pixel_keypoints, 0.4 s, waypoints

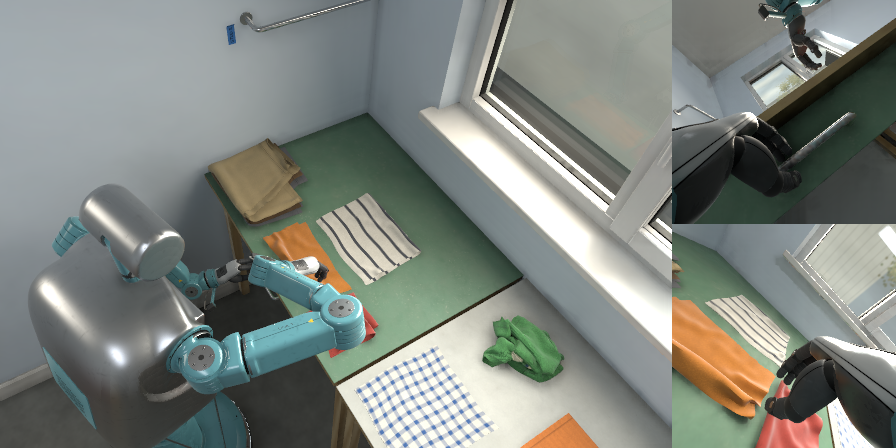R -73 161 1554, 14 54 83, 85 -50 18, 32, tips 15 23 124, 21 70 125, 4 70 125. L -257 157 1805, 87 5 50, -40 66 64, 26, tips 15 -27 124, 21 -68 125, 4 -68 125. Base. Camera 2218, 3 -62 -78

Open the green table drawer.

R466552500465590499482574500t500500500i500500500m500500500 L388568502421577503426561500t500499501i500502500m500502500
